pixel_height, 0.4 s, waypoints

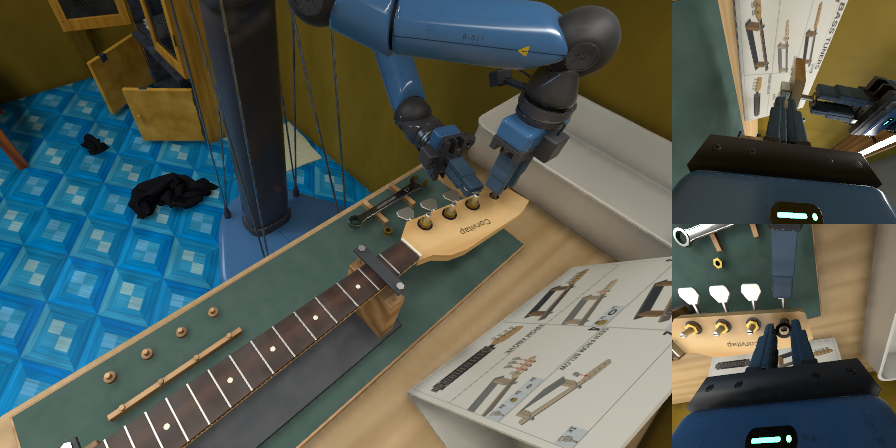R 292 421 436, 0 100 0, 82 0 57, 22. L 272 481 477, 37 0 -93, 1 -100 0, 4. Base. Camera 605, 4 78 62, 100 -6 0

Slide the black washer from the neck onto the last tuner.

R495189160500500500510 L471186124500500500496 B500500500
